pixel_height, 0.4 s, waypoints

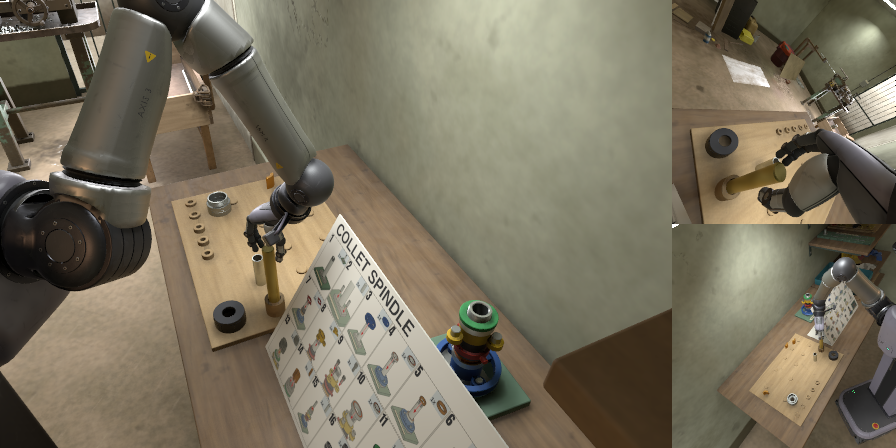R -125 560 629, 0 100 0, -77 0 63, 39, tips 13 14 104, 20 65 105, 5 65 106, -8 34 55. Base. Camera 730, -1 62 78, 100 1 0

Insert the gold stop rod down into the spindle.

R267249170500500500492t500504501i500496500m500495500r500500500 B500500500
